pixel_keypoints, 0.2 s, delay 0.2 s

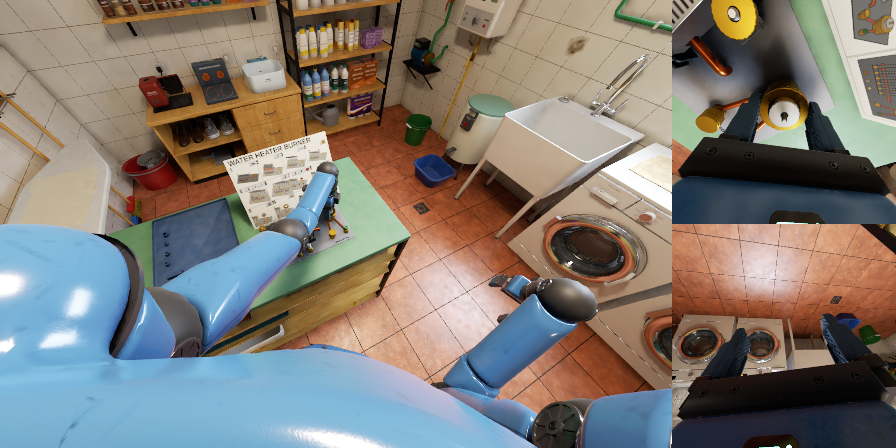R 480 194 608, 30 26 92, -70 -59 40, 94. L -30 -55 969, 0 56 83, 27 -80 54, 58. Base. Camera 1687, 0 -57 -82

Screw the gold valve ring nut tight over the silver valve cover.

R697607501 L491451501499476487485483516 B500500500
